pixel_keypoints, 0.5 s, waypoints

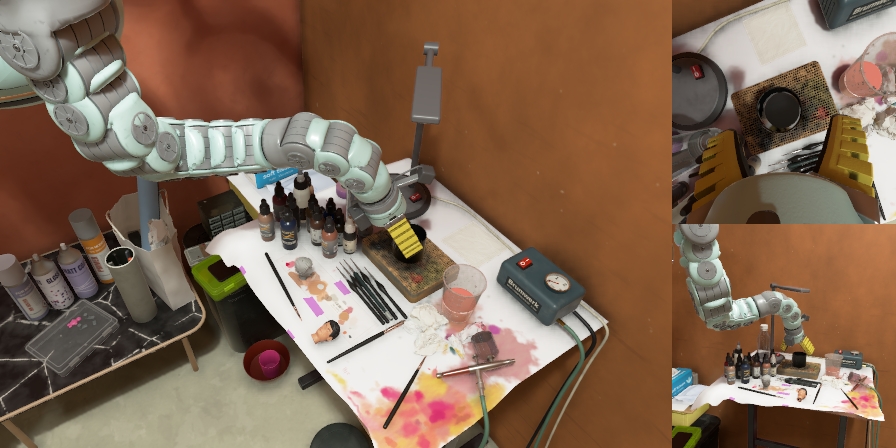R 113 11 880, 41 54 73, 35 65 -68, 77. Camera 1406, 0 -72 -69

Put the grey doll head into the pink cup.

R509480449516515452544548482
